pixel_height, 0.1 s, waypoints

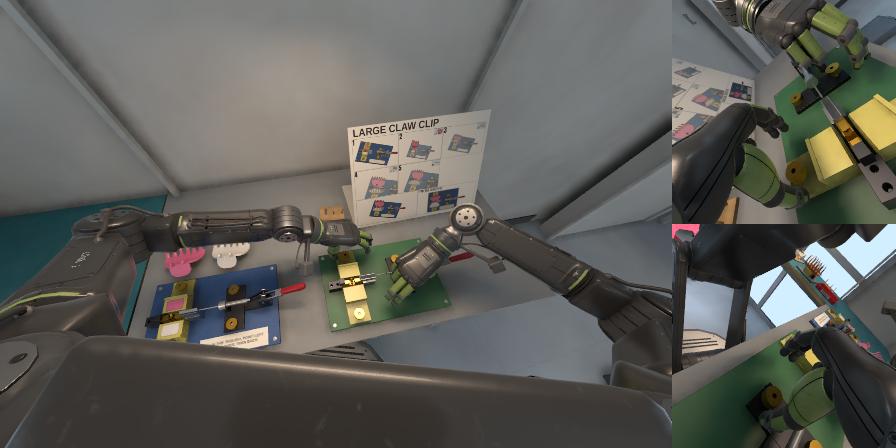R 173 564 178, -19 97 -14, -78 -24 -57, 75, tips 15 2 125, 23 92 125, 7 92 125, -10 41 66, -21 39 59. L 41 566 284, 22 97 5, -95 23 -20, 76, tips 15 -1 124, 24 -92 126, 6 -92 125, -10 -40 66, -21 -40 59. Base. Head 5 56. Camera 612, 0 83 56, 100 0 0

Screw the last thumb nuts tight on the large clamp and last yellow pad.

R403289049498500503500t500500500i501502500m500500499l499500500 L351251049500500495499t500500500i500499500m500501501r500500500l500500499 B500500500 E499497
